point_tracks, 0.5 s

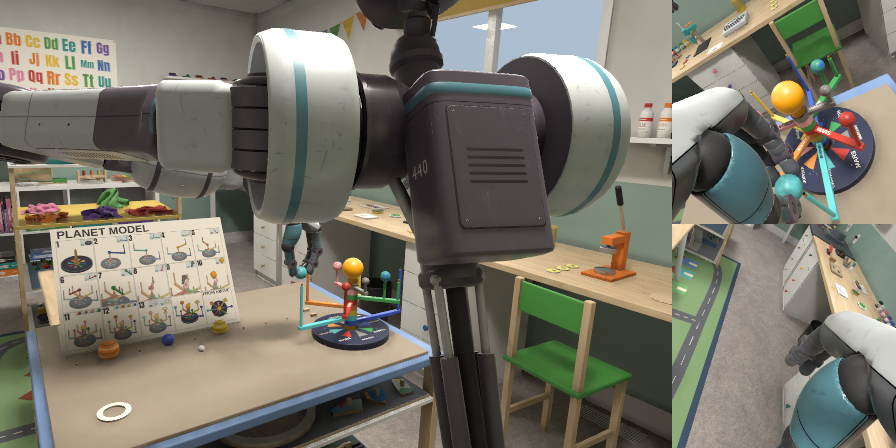R 272 -121 1587, -4 98 20, -29 -20 93, 119, tips 21 -14 152, 30 130 154, 6 130 155. L -85 103 1145, -4 98 19, -68 11 -72, 20, tips 21 -36 153, 34 -77 155, 9 -76 155. Camera 536, 3 -98 -20
0: (419.6, 150.0, 1.563)
1: (426.9, 189.4, 1.522)
2: (407.9, 183.8, 1.652)
3: (0.021, -0.014, 0.152)
4: (0.030, 0.130, 0.154)
5: (0.006, 0.130, 0.155)
10: (300.7, 216.7, 1.123)
11: (293.4, 267.6, 1.131)
12: (305.6, 264.6, 1.160)
13: (0.021, -0.036, 0.153)
14: (0.034, -0.077, 0.155)
15: (0.009, -0.076, 0.155)

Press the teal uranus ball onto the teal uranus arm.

0: (419.6, 150.0, 1.563)
1: (426.9, 189.4, 1.522)
2: (407.9, 183.9, 1.652)
10: (302.0, 223.4, 1.120)
11: (297.0, 273.7, 1.134)
12: (304.5, 271.8, 1.152)
13: (0.022, -0.043, 0.152)
14: (0.033, -0.072, 0.154)
15: (0.009, -0.074, 0.154)
